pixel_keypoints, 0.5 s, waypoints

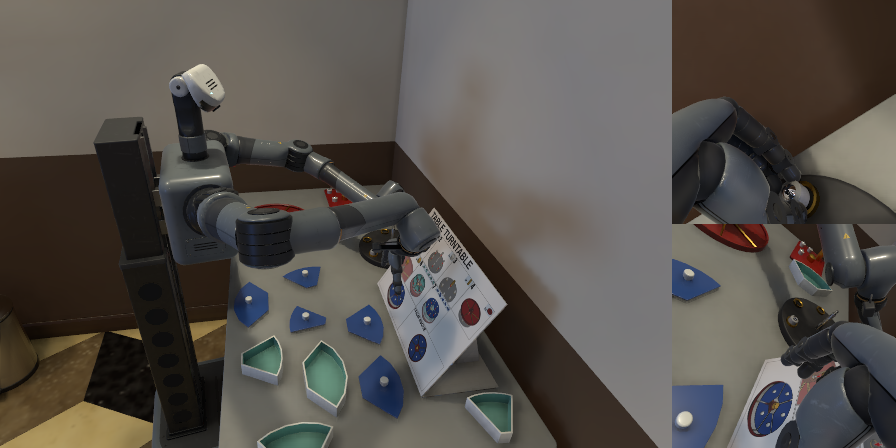R 146 130 1089, -2 87 50, -9 -50 86, 96, tips 17 -13 122, 29 106 123, 6 107 125, -18 107 121. L 282 66 1457, 1 86 51, -97 14 -22, 13, tips 16 -28 123, 25 -59 125, 6 -57 124, -14 -43 56. Base. Camera 841, 2 -86 -51

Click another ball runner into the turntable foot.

R560515500i500500500 L584487505577533506583531504t504479494i499514495m500506497r500501500 B500500500
